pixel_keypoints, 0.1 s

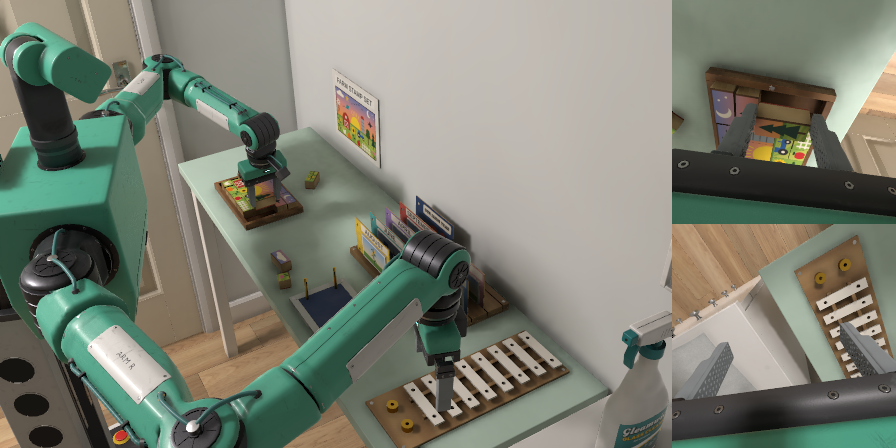R 144 222 1047, 6 82 57, -15 -55 82, 110. L -179 -67 1755, -2 70 71, -89 32 -33, 54. Base. Camera 1004, -6 -82 -57

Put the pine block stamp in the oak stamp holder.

R596630500 L426405502416466503440454501 B500500500
